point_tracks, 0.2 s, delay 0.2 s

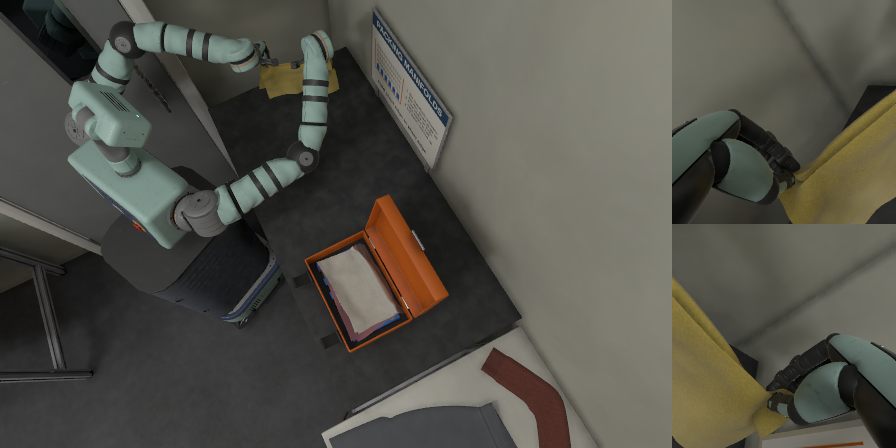R -35 -512 1287, 18 25 95, -5 -96 27, 0, tips 11 37 103, 18 47 106, 3 45 105. L -214 -501 1297, 18 25 95, 6 96 -27, 0, tips 8 -40 101, 17 -46 104, 3 -53 104. Base. Camera 1319, -7 -33 -94
0: (315.0, 32.1, 1.173)
1: (324.0, 61.5, 1.285)
2: (323.7, 56.0, 1.290)
3: (0.011, 0.037, 0.103)
4: (0.018, 0.047, 0.106)
5: (0.003, 0.045, 0.105)
10: (252.6, 37.3, 1.183)
11: (266.9, 66.1, 1.295)
12: (266.8, 60.6, 1.300)
13: (0.008, -0.040, 0.101)
14: (0.017, -0.046, 0.104)
15: (0.003, -0.053, 0.104)
base: (0.000, 0.000, 0.000)

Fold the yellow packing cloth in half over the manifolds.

0: (307.6, 39.9, 1.165)
1: (315.0, 68.8, 1.278)
2: (315.4, 63.1, 1.283)
3: (0.016, 0.062, 0.089)
4: (0.016, 0.027, 0.096)
5: (0.004, 0.036, 0.101)
10: (245.2, 39.6, 1.181)
11: (258.1, 68.2, 1.294)
12: (258.6, 62.6, 1.299)
13: (0.016, -0.058, 0.091)
14: (0.017, -0.030, 0.096)
15: (0.004, -0.047, 0.101)
